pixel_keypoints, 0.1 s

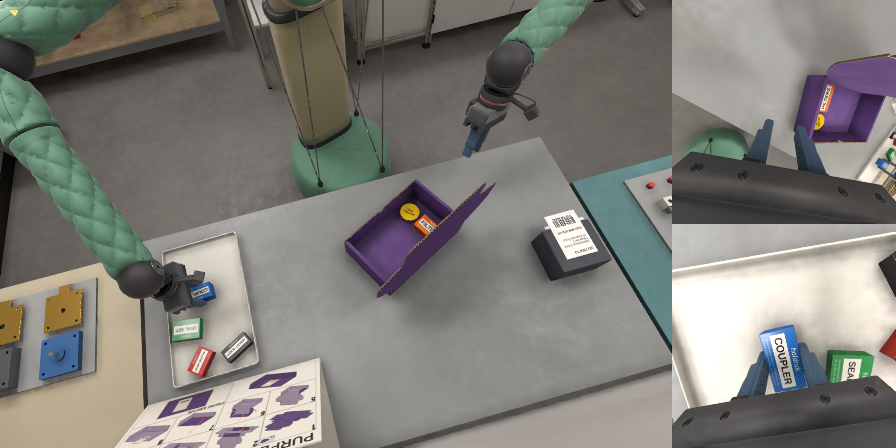R -355 182 970, 24 34 91, 36 84 -41, 40. L 336 -185 925, -11 70 71, -72 43 -54, 30. Base. Camera 1802, -8 -41 -91

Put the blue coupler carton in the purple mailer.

R331583467360585469364611473 L654320500629392500639382500 B500500500
